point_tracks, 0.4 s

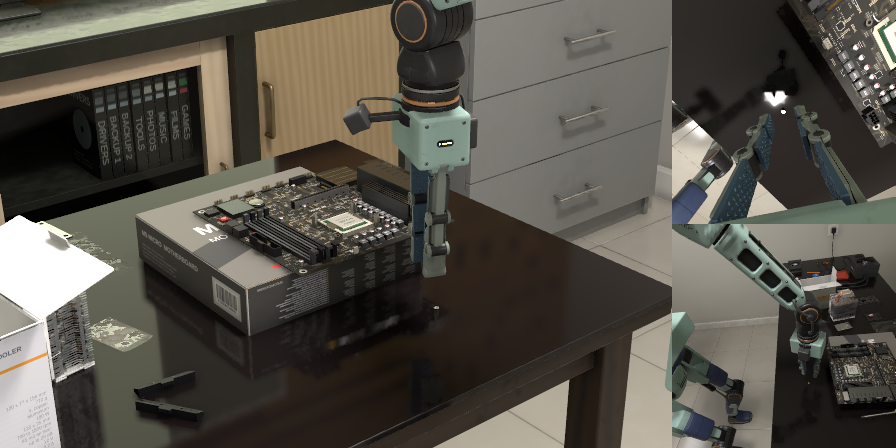R 108 32 1309, 2 90 43, -27 -40 87, 30. Camera 1416, -2 -91 -42
0: (428.7, 154.6, 1.258)
1: (434.5, 259.4, 1.287)
2: (420.0, 241.3, 1.331)

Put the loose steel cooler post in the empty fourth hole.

0: (432.5, 183.5, 1.269)
1: (441.5, 286.3, 1.298)
2: (421.4, 268.7, 1.340)
